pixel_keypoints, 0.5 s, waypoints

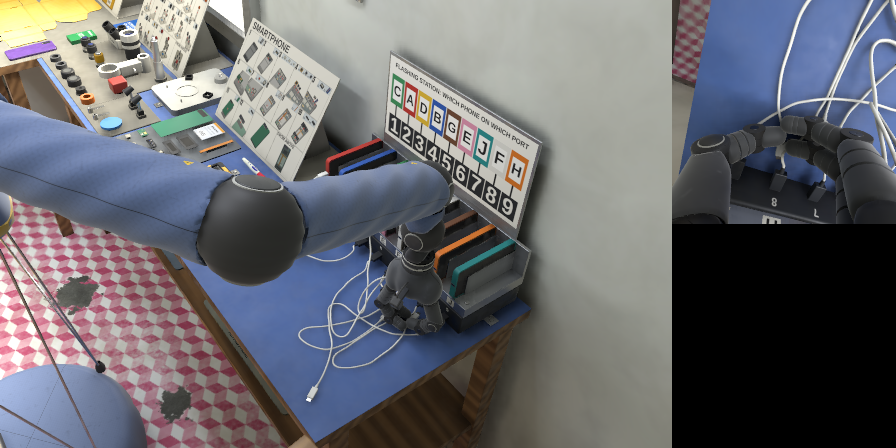R 144 202 1285, -3 73 69, -81 -42 41, 0, tips 0 -9 160, 15 5 161, -15 12 161. Base. Camera 1001, 1 -75 -66

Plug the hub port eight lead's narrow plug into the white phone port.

R574590499573653498562644500t500502497i500498498m500494498 B500500500
